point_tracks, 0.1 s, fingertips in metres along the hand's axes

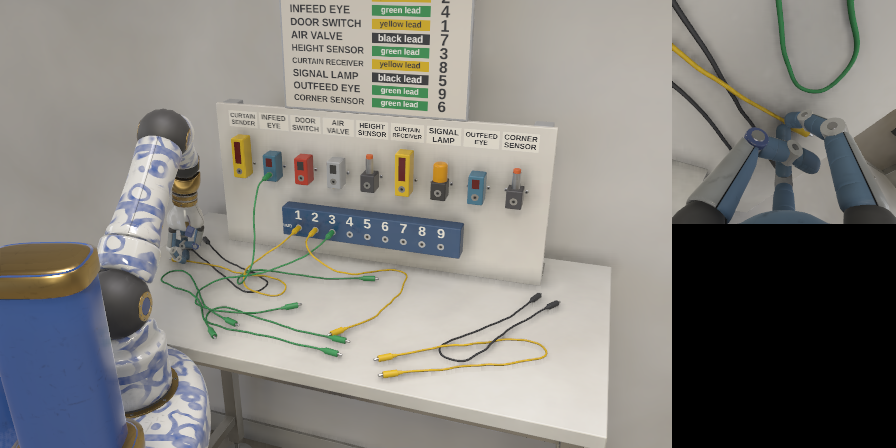R -371 84 1698, -7 90 42, -98 -15 16, 16, tips 0 28 102, 8 5 144, -8 4 144. Base. Camera 781, -2 -91 -41
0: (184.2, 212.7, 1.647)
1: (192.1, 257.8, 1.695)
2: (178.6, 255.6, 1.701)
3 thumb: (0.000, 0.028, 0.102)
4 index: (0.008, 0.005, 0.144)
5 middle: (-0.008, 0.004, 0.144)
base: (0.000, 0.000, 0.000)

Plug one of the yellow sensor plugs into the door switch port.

0: (184.2, 212.7, 1.647)
1: (190.5, 257.6, 1.696)
2: (180.2, 255.8, 1.700)
4 index: (-0.004, -0.003, 0.135)
5 middle: (0.005, -0.003, 0.135)
